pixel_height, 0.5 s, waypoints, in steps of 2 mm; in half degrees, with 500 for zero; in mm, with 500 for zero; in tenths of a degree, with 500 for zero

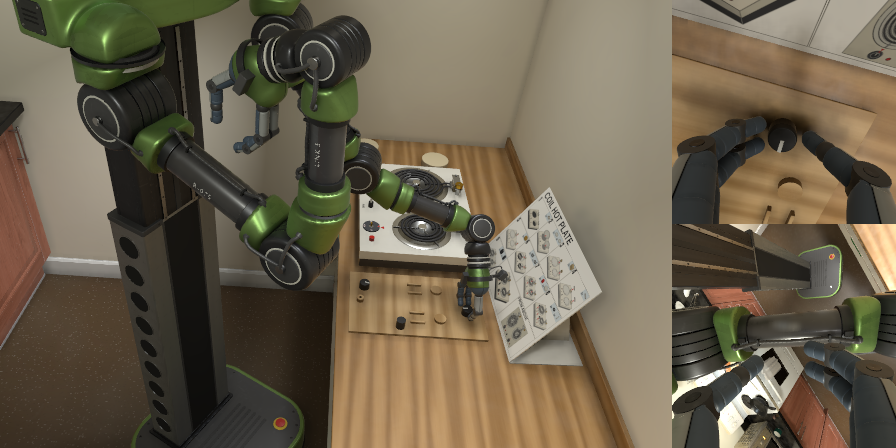R -128 452 796, -40 88 24, 75 47 -47, 40, tips 0 -29 145, 12 28 146, -12 28 146. L 435 1160 1135, 0 100 0, 15 0 -99, 36, tips 0 27 146, 12 -26 147, -12 -26 146. Base. Camera 2049, 4 62 79, 100 -6 0

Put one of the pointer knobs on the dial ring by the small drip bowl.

R231127799500500500501t500500500i500500500m500500500 L467308444500500500489t500493499i500504500m500504500 B500500500
